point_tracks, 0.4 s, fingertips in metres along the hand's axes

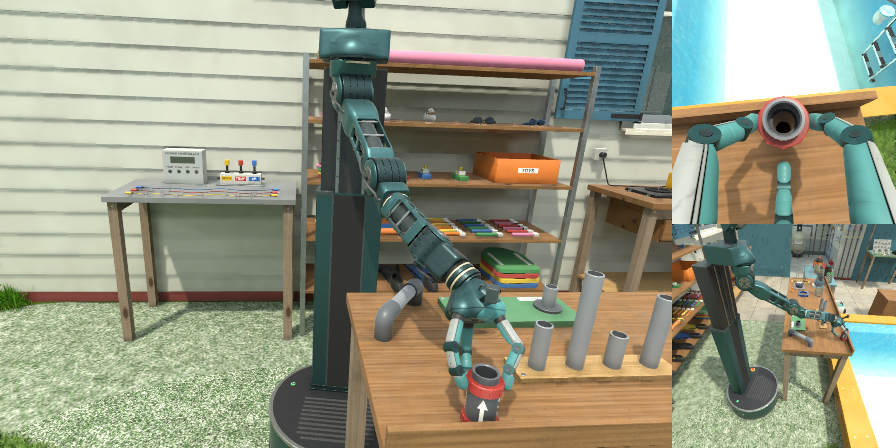R 232 250 669, -4 93 -36, -87 15 47, 68, tips 0 -38 153, 32 19 155, -44 26 153. Base. Camera 502, 4 -96 -28
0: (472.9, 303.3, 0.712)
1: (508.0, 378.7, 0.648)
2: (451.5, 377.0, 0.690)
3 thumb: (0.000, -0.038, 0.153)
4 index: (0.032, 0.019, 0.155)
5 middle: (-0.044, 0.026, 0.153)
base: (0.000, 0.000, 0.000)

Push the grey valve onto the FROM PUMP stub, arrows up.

0: (473.4, 296.7, 0.712)
1: (504.1, 371.2, 0.651)
2: (457.2, 370.6, 0.685)
3 thumb: (0.000, -0.024, 0.148)
4 index: (0.021, 0.012, 0.152)
5 middle: (-0.044, 0.025, 0.153)
